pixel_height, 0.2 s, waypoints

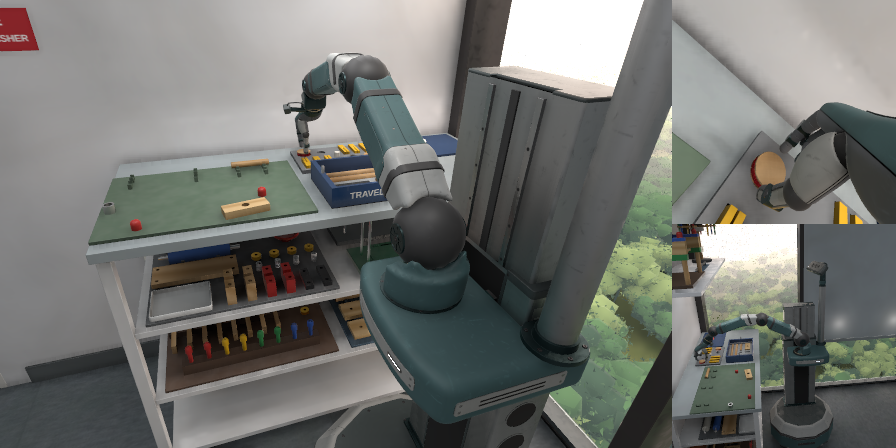R -102 421 1265, -1 100 -2, -30 1 96, 30, tips 15 15 125, 15 77 125, 6 43 72. Base. Camera 460, 0 49 87, 100 -1 0

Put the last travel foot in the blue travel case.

R302138062500500500501t500500500i500500500m500500502 B499500499
